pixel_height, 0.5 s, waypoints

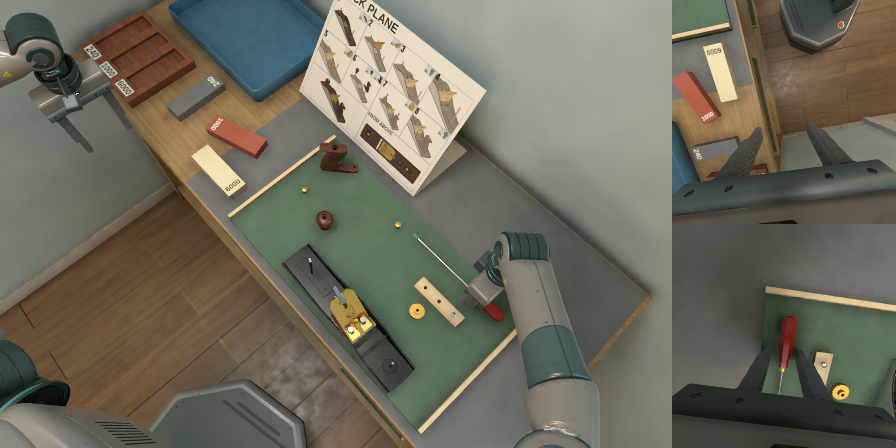R 300 987 262, 0 100 0, -75 0 -66, 45. L -490 846 574, 0 100 0, -77 0 -64, 80. Base. Camera 1012, 0 92 40, 100 0 0

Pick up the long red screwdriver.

R477294025501500500456 L105133166500500500500 B500500500
